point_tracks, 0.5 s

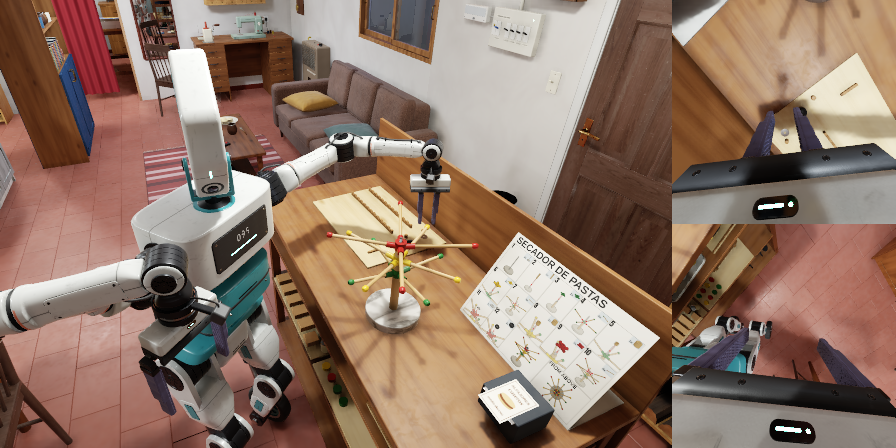R -256 281 756, -1 83 56, -47 49 -73, 128. L 319 -15 1442, 3 86 51, -100 -1 8, 36. Base. Camera 949, 1 -83 -56
0: (183.4, 331.1, 0.689)
1: (223.2, 346.6, 0.811)
2: (165.4, 408.1, 0.702)
10: (428.3, 188.1, 1.381)
11: (417.6, 218.8, 1.444)
12: (433.6, 218.9, 1.440)
base: (0.000, 0.000, 0.000)

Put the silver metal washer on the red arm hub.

0: (183.5, 331.1, 0.689)
1: (223.3, 346.7, 0.810)
2: (165.4, 408.2, 0.702)
10: (428.4, 195.9, 1.499)
11: (416.5, 222.7, 1.568)
12: (432.0, 223.4, 1.565)
